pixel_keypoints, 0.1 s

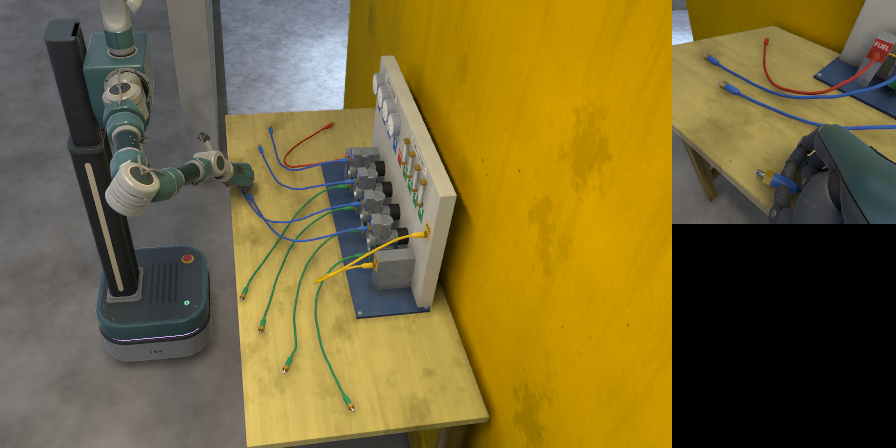R -302 -123 1996, -22 42 88, 90 -26 35, 0, tips 18 36 106, 19 57 108, 7 45 63, -10 42 56, -22 41 51. Base. Camera 1295, 5 -73 -68

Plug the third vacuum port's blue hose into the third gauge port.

R410401490403432491409430490t500509495i502490494m500500499r500500499l500500500 B500500500
